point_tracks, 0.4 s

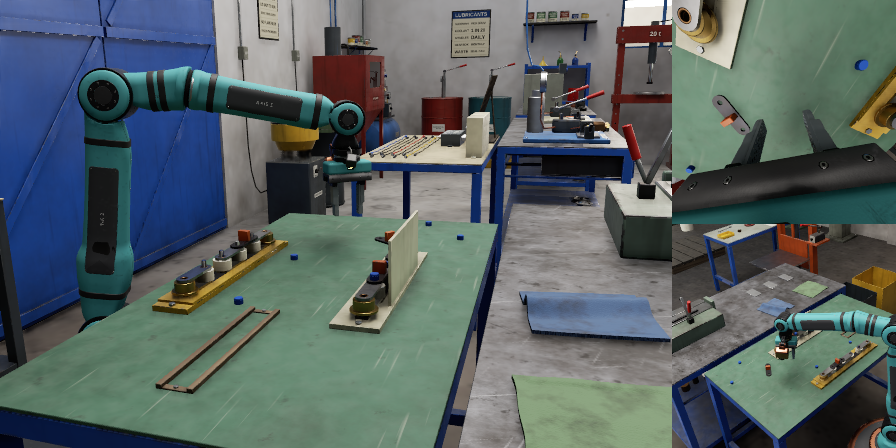R 29 -35 1528, 2 97 23, -94 9 -32, 52. Base. Camera 429, -2 -97 -24
0: (346.1, 160.3, 1.500)
1: (360.3, 207.4, 1.540)
2: (333.0, 210.0, 1.517)
base: (0.000, 0.000, 0.000)

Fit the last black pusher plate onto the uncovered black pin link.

0: (383.6, 169.9, 1.547)
1: (394.7, 214.6, 1.595)
2: (372.5, 218.7, 1.556)
